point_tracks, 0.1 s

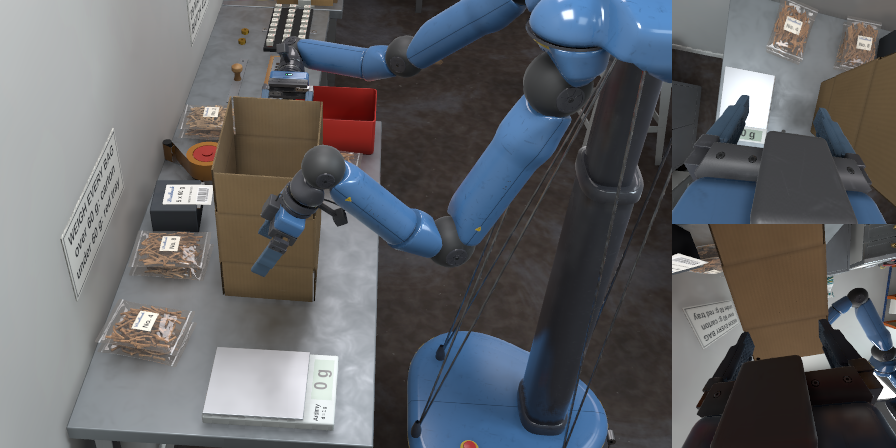R -122 -267 2000, -6 79 -61, 100 5 -3, 94. L -133 47 1544, -50 65 58, 5 -64 77, 94. Base. Camera 2112, 2 -77 -64
0: (288.9, 77.7, 2.073)
1: (260.7, 110.5, 2.001)
2: (308.0, 112.8, 1.998)
10: (293.8, 205.9, 1.475)
11: (266.8, 228.6, 1.587)
12: (259.4, 269.5, 1.500)
base: (0.000, 0.000, 0.000)

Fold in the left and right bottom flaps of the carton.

0: (289.0, 68.9, 2.057)
1: (260.7, 101.7, 1.985)
2: (308.4, 104.0, 1.982)
10: (293.8, 194.8, 1.458)
11: (266.5, 218.5, 1.571)
12: (259.1, 259.3, 1.484)
